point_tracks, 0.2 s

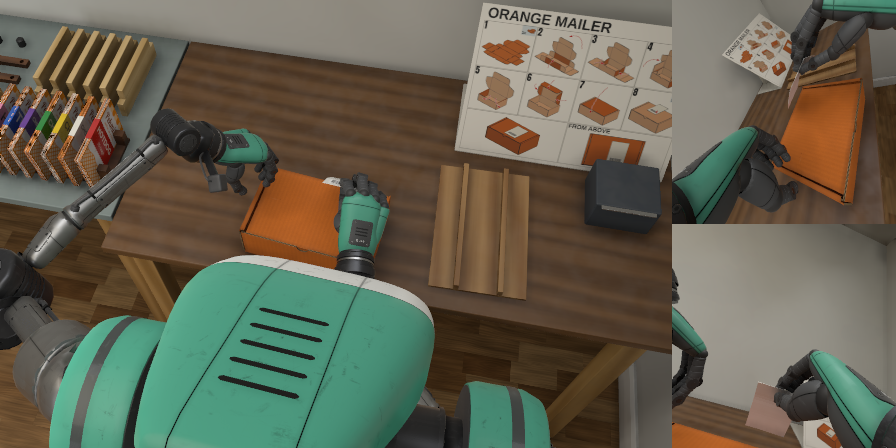R 18 -60 1140, -11 -51 85, 27 -84 -47, 0, tips 17 43 123, 22 53 125, 4 55 125, -12 48 120, -28 52 110. L -148 -72 1212, -1 52 85, -86 43 -27, 29, tips 15 -25 124, 21 -69 126, 4 -69 126, -13 -70 122, -27 -72 109. Base. Camera 1890, -1 -52 -85
0: (354.7, 223.8, 1.038)
1: (343.8, 192.5, 1.145)
2: (347.1, 182.3, 1.136)
3: (0.017, 0.043, 0.123)
4: (0.022, 0.053, 0.125)
5: (0.004, 0.055, 0.125)
6: (-0.012, 0.048, 0.120)
7: (-0.028, 0.052, 0.110)
10: (245.6, 141.3, 1.109)
11: (240.6, 188.8, 1.205)
12: (264.8, 177.5, 1.218)
13: (0.015, -0.025, 0.124)
14: (0.021, -0.069, 0.126)
15: (0.004, -0.069, 0.126)
16: (-0.013, -0.070, 0.122)
17: (-0.027, -0.072, 0.109)
base: (0.000, 0.000, 0.000)

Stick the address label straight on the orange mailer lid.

0: (334.1, 219.4, 1.047)
1: (325.0, 188.9, 1.154)
2: (328.3, 178.8, 1.145)
3: (0.020, 0.063, 0.114)
4: (0.020, 0.037, 0.118)
5: (0.004, 0.049, 0.122)
6: (-0.012, 0.047, 0.120)
10: (246.9, 137.3, 1.113)
11: (239.8, 185.5, 1.207)
12: (264.0, 174.8, 1.222)
15: (0.004, -0.068, 0.125)
17: (-0.027, -0.071, 0.109)
